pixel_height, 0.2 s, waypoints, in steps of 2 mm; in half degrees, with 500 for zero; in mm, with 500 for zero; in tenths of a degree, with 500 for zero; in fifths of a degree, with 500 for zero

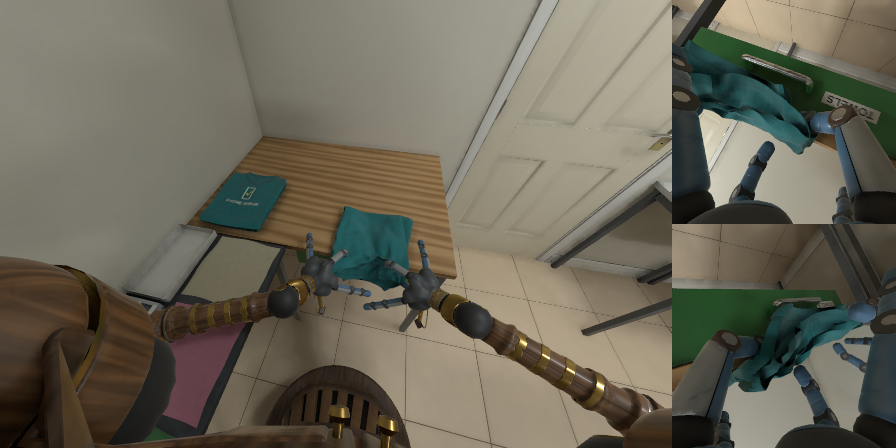R 193 699 386, -50 47 73, -53 -83 17, 50, tips 0 -34 179, 146 0 157, 0 35 179, -146 0 157. L 12 699 426, 52 48 71, -48 85 -22, 50, tips 0 35 179, 146 0 158, 0 -34 179, -146 0 158. Base. Head 11 49. Camera 1496, 0 76 65, 100 0 0

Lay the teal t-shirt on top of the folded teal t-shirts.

R392270399498500503499t500500500i500500500m500500500r500500500 L338261398500500500501t500500501i499500500m500500500r499500500 B500500500
